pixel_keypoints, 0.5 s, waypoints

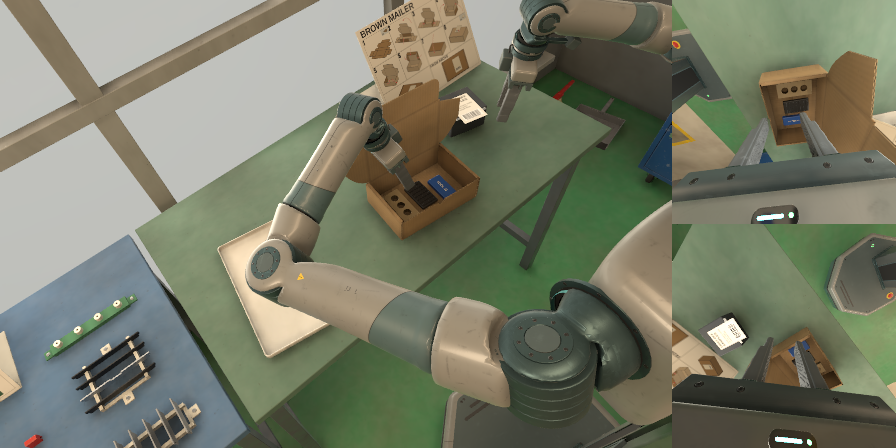R 406 -278 1087, 2 52 85, -21 84 -50, 40. L 154 -117 1074, 42 37 83, -51 -66 55, 59. Base. Camera 1869, -13 -57 -81

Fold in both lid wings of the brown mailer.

R639243540626297532639316530 L478413490504420480519445486 B500500500
